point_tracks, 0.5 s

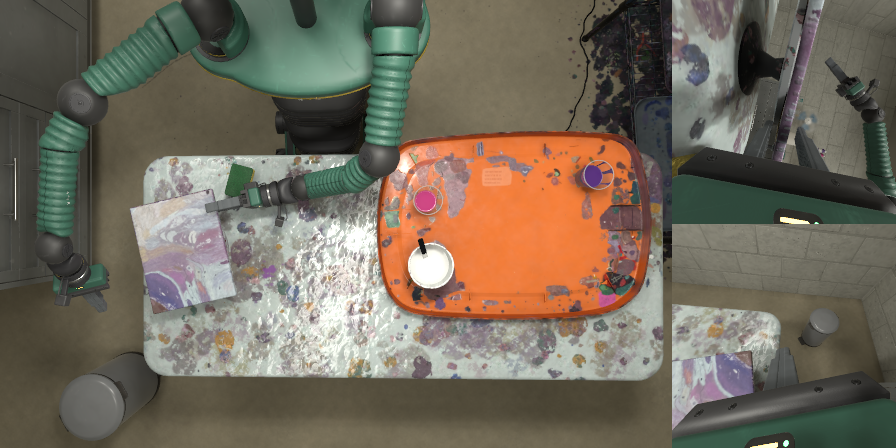R -595 208 1280, 2 61 79, -96 24 -16, 0. L -342 -44 1402, -98 22 4, -4 -1 -100, 39. Base. Camera 1483, -4 0 -100
0: (80.6, 280.4, 1.185)
1: (104.4, 303.8, 1.282)
2: (96.3, 305.9, 1.279)
10: (253.6, 197.5, 1.397)
11: (208.6, 206.6, 1.372)
12: (214.8, 207.4, 1.431)
base: (0.000, 0.000, 0.000)

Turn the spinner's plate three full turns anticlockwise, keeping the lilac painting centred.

0: (80.6, 280.4, 1.185)
1: (104.5, 303.8, 1.282)
2: (96.3, 305.9, 1.279)
10: (278.8, 195.7, 1.377)
11: (233.8, 205.7, 1.359)
12: (240.2, 206.5, 1.418)
